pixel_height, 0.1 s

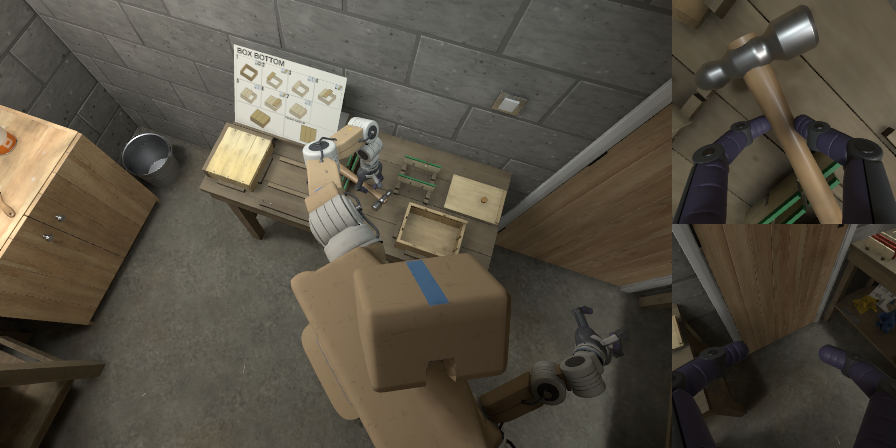R 669 1012 65, 65 57 50, 61 0 -79, 60, tips 0 -39 138, 0 38 139. L 112 1290 564, 7 98 -16, -90 0 -44, 19, tips 0 16 145, 0 -19 147. Base. Camera 1385, -1 95 31, 100 1 0

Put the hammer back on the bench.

R600322373500500500500t500500500i500500500 L369188097500493499481t500473485i500540476 B500500500
